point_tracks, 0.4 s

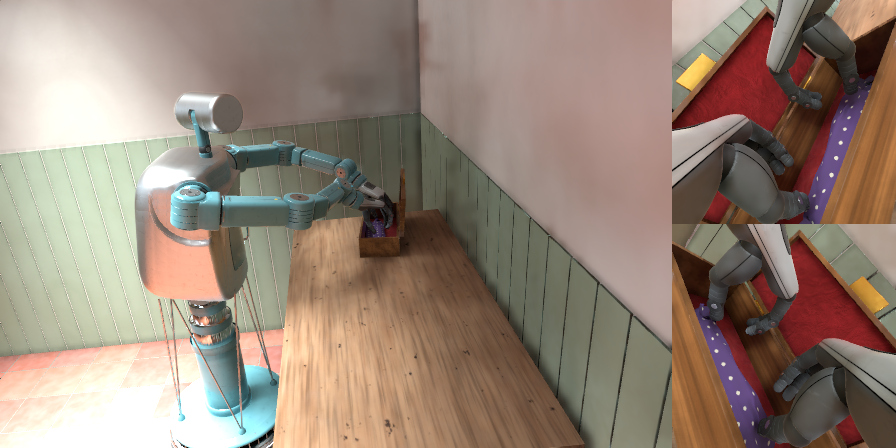R 161 11 1809, 33 88 34, 88 -42 22, 33, tips 16 19 125, 21 67 125, 4 67 126. L 174 -35 1919, 33 88 35, -78 4 63, 35, tips 16 -20 124, 21 -70 126, 4 -70 125. Base. Camera 796, -9 -92 -39
0: (369.6, 196.0, 1.767)
1: (373.4, 229.2, 1.803)
2: (386.1, 223.0, 1.815)
3: (0.016, 0.019, 0.125)
4: (0.021, 0.067, 0.125)
5: (0.004, 0.067, 0.126)
10: (371.2, 185.3, 1.877)
11: (374.8, 214.2, 1.936)
12: (386.8, 213.4, 1.902)
13: (0.016, -0.020, 0.124)
14: (0.021, -0.070, 0.126)
15: (0.004, -0.070, 0.125)
base: (0.000, 0.000, 0.000)

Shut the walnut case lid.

0: (355.7, 183.0, 1.731)
1: (358.0, 217.0, 1.768)
2: (370.3, 212.1, 1.779)
3: (0.016, 0.025, 0.124)
4: (0.021, 0.068, 0.125)
5: (0.004, 0.068, 0.126)
10: (370.4, 166.0, 1.831)
11: (371.4, 196.5, 1.894)
12: (387.0, 195.1, 1.856)
13: (0.016, -0.016, 0.124)
14: (0.021, -0.076, 0.126)
15: (0.004, -0.077, 0.125)
